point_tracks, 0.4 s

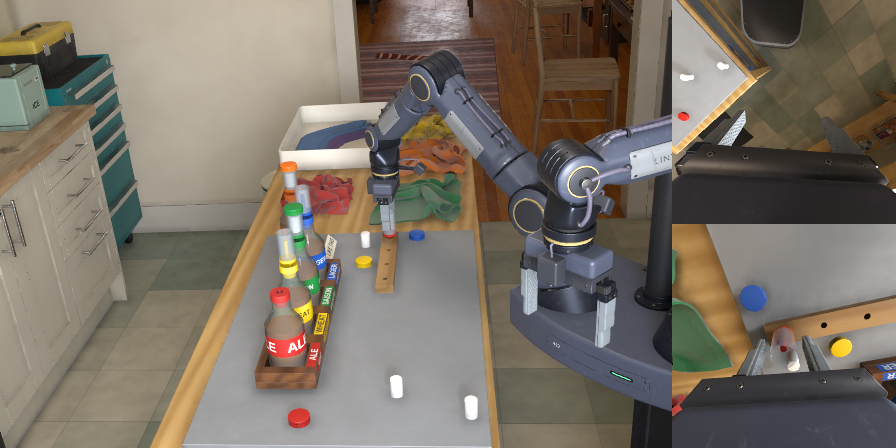R 131 -8 2054, 8 90 43, -24 43 -87, 52. L 317 133 1142, 9 90 43, 63 29 -72, 110. Base. Camera 1829, -9 -90 -43
0: (384.7, 175.1, 2.002)
1: (390.1, 213.5, 2.085)
2: (384.8, 226.0, 2.022)
10: (567.0, 242.1, 1.091)
11: (604.8, 337.2, 1.095)
12: (526.7, 302.3, 1.189)
base: (0.000, 0.000, 0.000)

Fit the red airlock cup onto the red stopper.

0: (384.8, 175.1, 2.002)
1: (389.0, 216.4, 2.070)
2: (386.2, 223.1, 2.036)
10: (567.1, 241.9, 1.091)
11: (604.7, 337.1, 1.096)
12: (526.7, 302.1, 1.190)
base: (0.000, 0.000, 0.001)
